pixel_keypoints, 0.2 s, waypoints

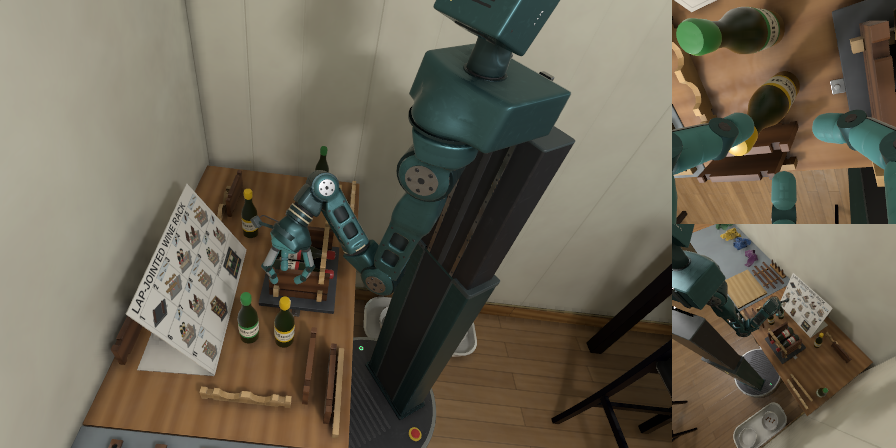R -124 123 1004, -17 84 51, 74 -23 63, 47, tips 0 -32 152, 27 16 152, -27 16 152. Base. Camera 1026, 10 -70 -71

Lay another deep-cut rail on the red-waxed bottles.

R442538450429612444450590459t500499500i500501500m500500500 B500500500
